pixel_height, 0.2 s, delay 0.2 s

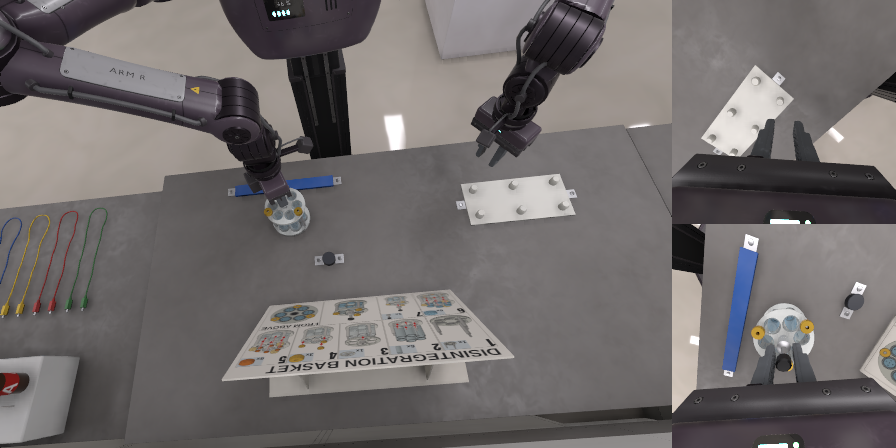R -185 662 357, 0 100 0, 45 0 -90, 22. L 275 634 421, 0 100 0, -65 0 76, 25. Base. Camera 790, -8 92 39, 100 9 0

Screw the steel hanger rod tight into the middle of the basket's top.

R279195129500414500491 L487155156500500500500 B500500500
